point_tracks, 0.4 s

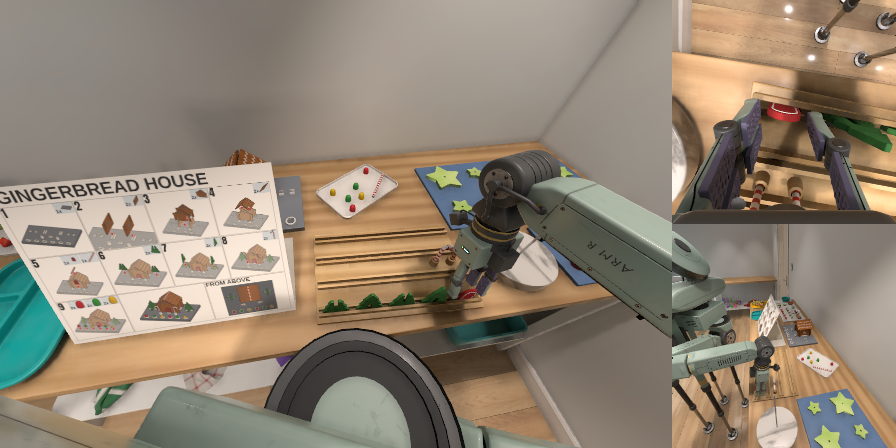R 267 128 477, 6 78 63, -96 23 -19, 44. Base. Head 13 50. Camera 1343, 0 -64 -77
0: (485.1, 242.9, 0.402)
1: (478.2, 281.1, 0.483)
2: (451.6, 289.7, 0.471)
base: (0.000, 0.000, 0.000)
head: (0.220, 0.872)

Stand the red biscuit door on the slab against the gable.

0: (484.7, 242.6, 0.403)
1: (474.9, 282.2, 0.481)
2: (455.0, 288.7, 0.472)
